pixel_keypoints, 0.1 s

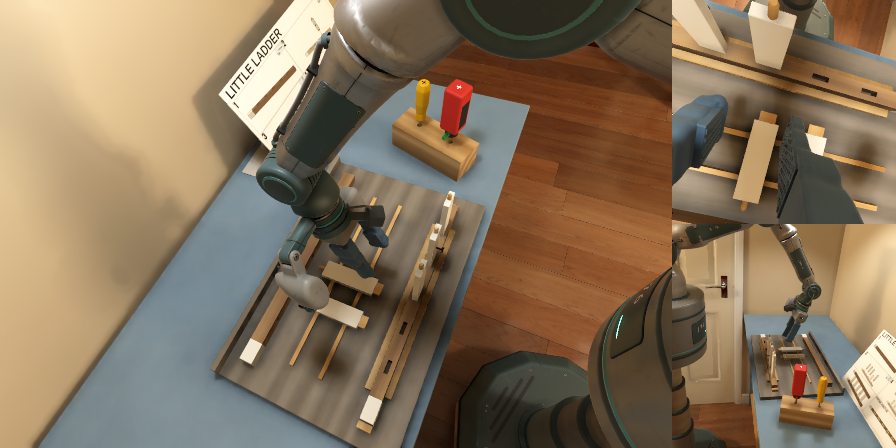R 52 75 715, 44 60 67, -44 79 -42, 46. Base. Camera 800, -11 -51 -85

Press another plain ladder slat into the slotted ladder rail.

R482515571528550546513597547
